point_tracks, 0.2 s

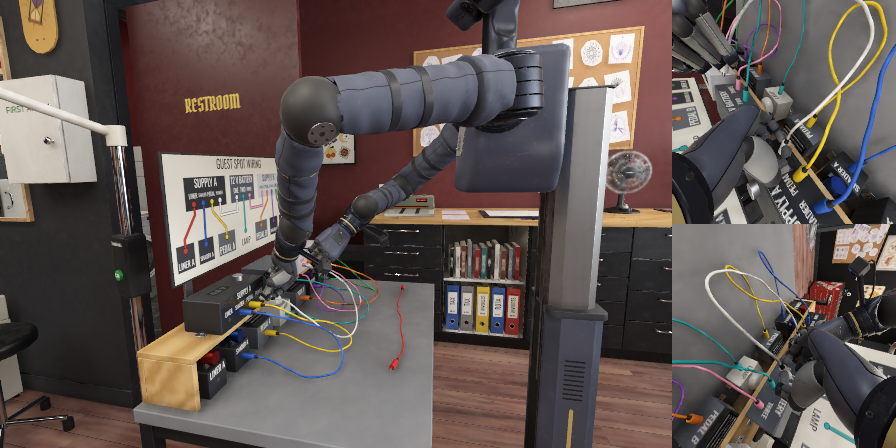R -62 123 979, -65 63 42, -26 34 -90, 1, tips 16 35 106, 18 57 108, 6 45 62, -10 43 55, -22 42 50. L -169 183 871, -63 78 4, -26 -17 -95, 1, tips 20 -35 107, 19 -57 108, 7 -45 63, -10 -43 55, -22 -42 51. Base. Camera 435, -3 -99 -16
0: (341.4, 241.2, 0.929)
1: (313.6, 266.3, 0.989)
2: (311.1, 269.9, 0.970)
3: (0.016, 0.035, 0.106)
4: (0.018, 0.057, 0.108)
5: (0.006, 0.045, 0.062)
6: (-0.010, 0.043, 0.055)
7: (-0.022, 0.042, 0.050)
10: (296.0, 260.3, 0.867)
11: (263.3, 298.8, 0.861)
12: (267.2, 298.5, 0.881)
13: (0.020, -0.035, 0.107)
14: (0.019, -0.057, 0.108)
15: (0.007, -0.045, 0.063)
16: (-0.010, -0.043, 0.055)
17: (-0.022, -0.042, 0.051)
base: (0.000, 0.000, 0.000)

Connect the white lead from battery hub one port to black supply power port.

0: (340.8, 241.5, 0.928)
1: (312.9, 266.7, 0.988)
2: (310.6, 270.0, 0.970)
3: (0.016, 0.040, 0.104)
4: (0.019, 0.053, 0.106)
5: (0.006, 0.044, 0.063)
6: (-0.011, 0.042, 0.056)
10: (291.8, 260.6, 0.854)
11: (260.5, 299.2, 0.862)
12: (264.3, 297.8, 0.881)
13: (0.020, -0.060, 0.089)
14: (0.024, -0.035, 0.091)
15: (0.007, -0.046, 0.062)
16: (-0.011, -0.043, 0.055)
